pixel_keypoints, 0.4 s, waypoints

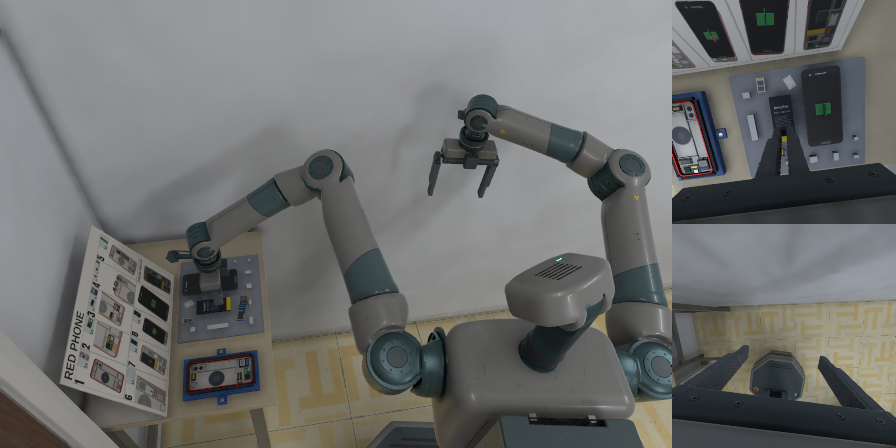R 330 -91 1329, -4 65 76, 100 4 2, 128. L -329 206 1345, -4 64 76, -18 -76 63, 10. Base. Camera 1225, 4 -65 -76

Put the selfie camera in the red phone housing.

R628401500591448500644451500 L354662406363689411362701414 B500500500
